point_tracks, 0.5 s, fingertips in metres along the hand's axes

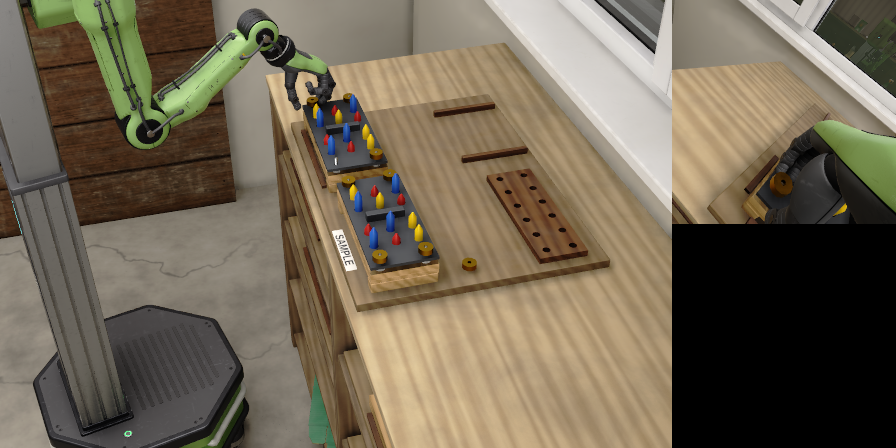R -59 -261 1953, 4 80 60, 89 -30 34, 37, tips 15 22 125, 24 73 125, 7 74 125, -10 40 66. Base. Camera 1060, -4 -80 -60
0: (304.2, 48.4, 1.881)
1: (295.2, 103.3, 1.943)
2: (319.5, 96.5, 1.963)
3 thumb: (0.015, 0.022, 0.125)
4 index: (0.024, 0.073, 0.125)
5 middle: (0.007, 0.074, 0.125)
6 ring: (-0.010, 0.040, 0.066)
base: (0.000, 0.000, 0.000)

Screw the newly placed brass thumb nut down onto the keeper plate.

0: (305.7, 44.3, 1.895)
1: (297.6, 99.2, 1.957)
2: (319.7, 92.2, 1.978)
4 index: (0.024, 0.072, 0.125)
5 middle: (0.006, 0.072, 0.125)
6 ring: (-0.010, 0.040, 0.065)
base: (0.000, 0.000, -0.001)
